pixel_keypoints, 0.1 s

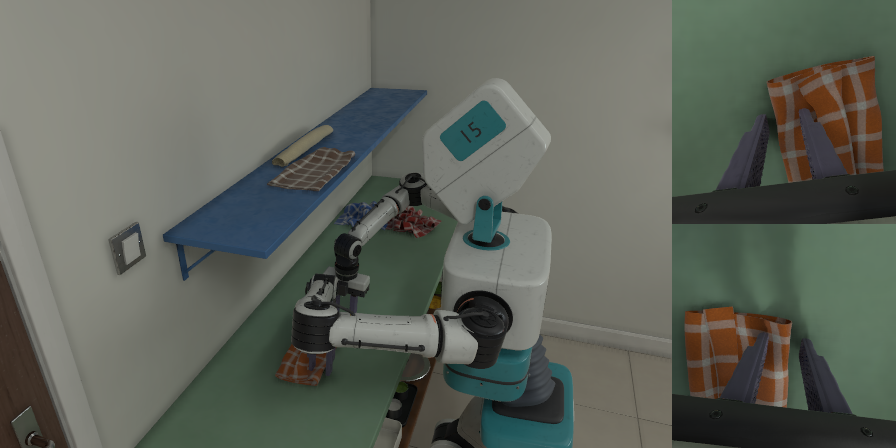R 23 290 1617, -4 88 47, 93 20 -30, 37. L -41 381 1438, -5 88 47, -93 -21 30, 37. Base. Camera 999, -4 -90 -44

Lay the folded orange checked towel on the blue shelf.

R509596502 L485662502
